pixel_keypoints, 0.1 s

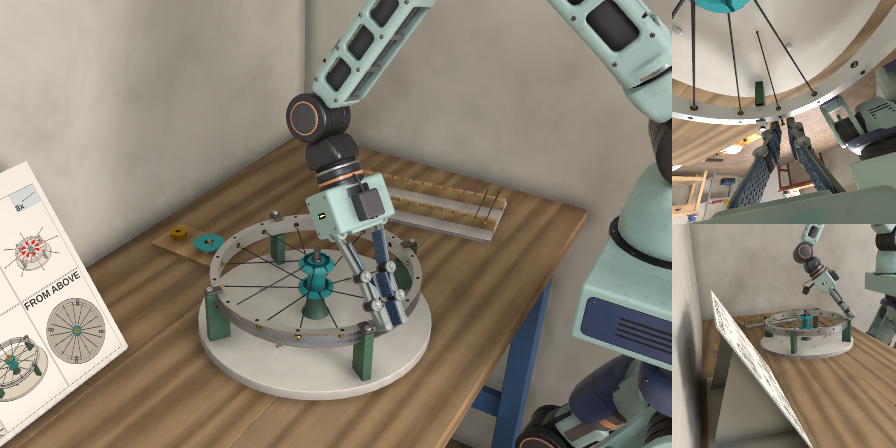R 70 119 1044, 33 94 1, 80 -29 53, 13. Base. Camera 752, 3 -86 -51

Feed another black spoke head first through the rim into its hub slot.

R515490504533621503556606506 B500500500
